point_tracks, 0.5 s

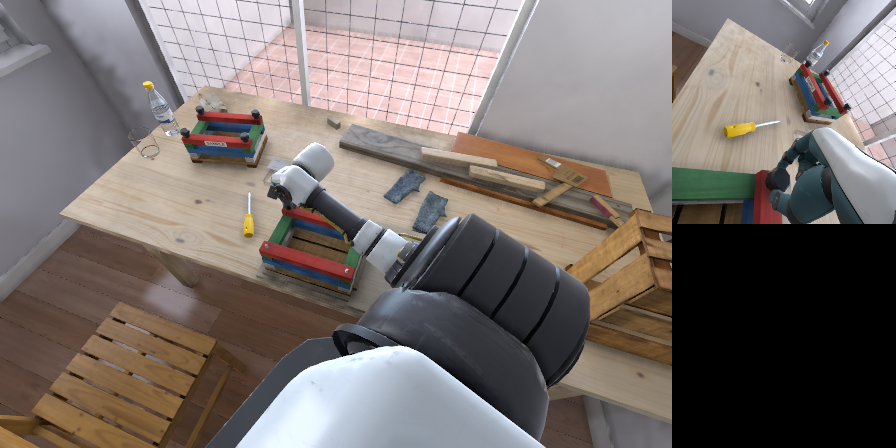R -134 -63 829, 0 59 80, -72 -56 41, 12, tips 14 29 123, 19 67 125, 7 44 67, -10 40 60, -21 40 54. Base. Head -51 54. Camera 793, 0 -59 -81
0: (281.3, 168.9, 0.732)
1: (291.1, 203.6, 0.822)
2: (283.7, 197.5, 0.835)
3: (0.014, 0.029, 0.123)
4: (0.019, 0.067, 0.125)
5: (0.007, 0.044, 0.067)
6: (-0.010, 0.040, 0.060)
7: (-0.021, 0.040, 0.054)
base: (0.000, 0.000, 0.000)
head: (-0.882, 0.939)

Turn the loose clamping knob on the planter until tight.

0: (280.7, 169.3, 0.731)
1: (285.5, 203.4, 0.822)
2: (288.4, 198.2, 0.833)
3: (0.017, 0.040, 0.120)
4: (0.017, 0.052, 0.121)
5: (0.007, 0.044, 0.063)
6: (-0.010, 0.041, 0.057)
7: (-0.022, 0.042, 0.051)
